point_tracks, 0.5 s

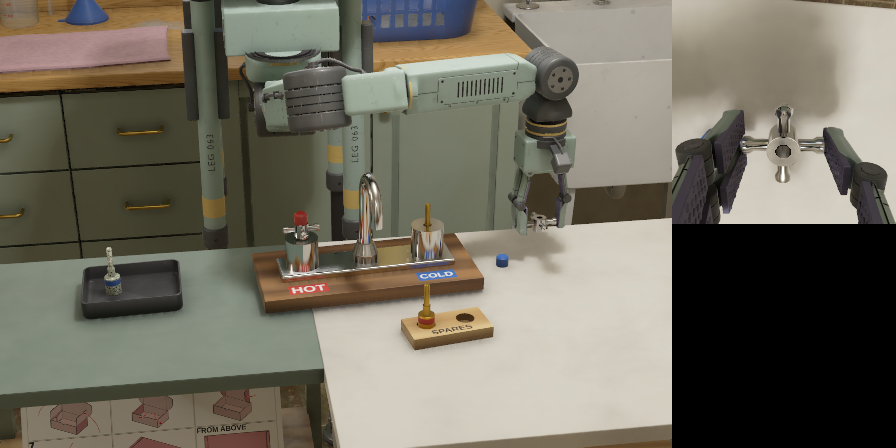R 331 -9 1781, 2 90 43, 98 -10 16, 55. Camera 838, -2 -90 -44
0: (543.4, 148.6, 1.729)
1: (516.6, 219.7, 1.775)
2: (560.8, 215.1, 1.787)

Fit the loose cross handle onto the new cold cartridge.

0: (509.7, 98.1, 1.671)
1: (486.1, 172.5, 1.718)
2: (525.2, 168.8, 1.728)
